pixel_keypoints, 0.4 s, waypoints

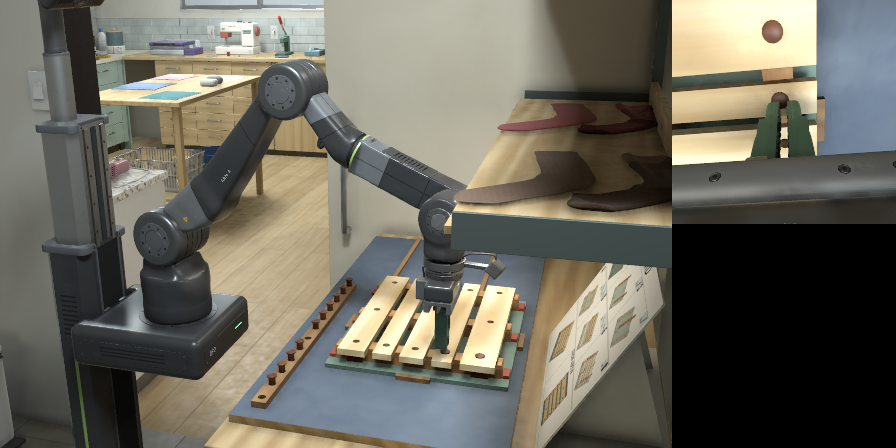R 182 200 1357, 1 95 31, -30 30 -91, 6. Base. Camera 685, -2 -95 -30

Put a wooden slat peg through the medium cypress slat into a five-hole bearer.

R522585482525674490519692475 B500500500
